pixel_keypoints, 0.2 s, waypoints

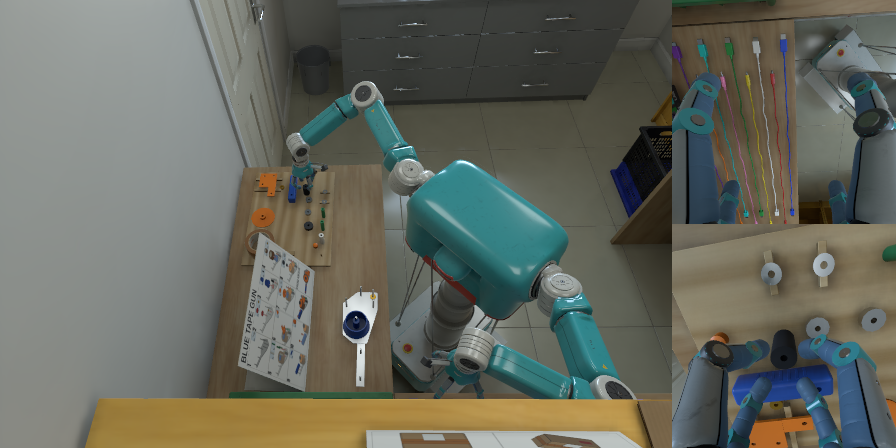R -121 -159 1796, 6 55 83, -83 49 -27, 38, tips 0 -26 123, 26 0 123, 0 26 123, -25 0 123. L 300 378 1136, 5 55 83, -66 -61 44, 126, tips 0 73 123, 73 0 123, 0 -73 123, -73 0 123. Camera 1476, -5 -55 -83

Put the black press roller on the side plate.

R465409501474435500463443502t500501500i500500501m500500500r500500500 L628704500597693500642760500
